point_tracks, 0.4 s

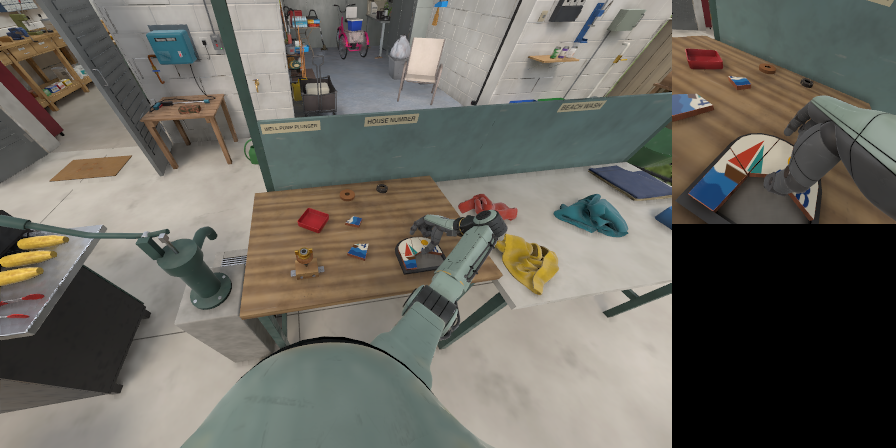R 325 65 880, -34 67 65, -26 -74 63, 51, tips 20 8 149, 20 104 150, 8 53 89, -13 48 79. Base. Camera 739, 0 -67 -74
0: (437.4, 218.6, 0.801)
1: (422.4, 247.0, 0.857)
2: (413.6, 232.7, 0.902)
3: (0.020, 0.008, 0.149)
4: (0.020, 0.104, 0.150)
5: (0.008, 0.053, 0.089)
6: (-0.013, 0.048, 0.079)
base: (0.000, 0.000, 0.000)

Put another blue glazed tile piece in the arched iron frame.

0: (428.9, 205.6, 0.785)
1: (410.9, 234.3, 0.840)
2: (404.3, 220.1, 0.886)
3: (0.020, 0.007, 0.149)
4: (0.020, 0.105, 0.150)
5: (0.008, 0.053, 0.090)
6: (-0.013, 0.049, 0.079)
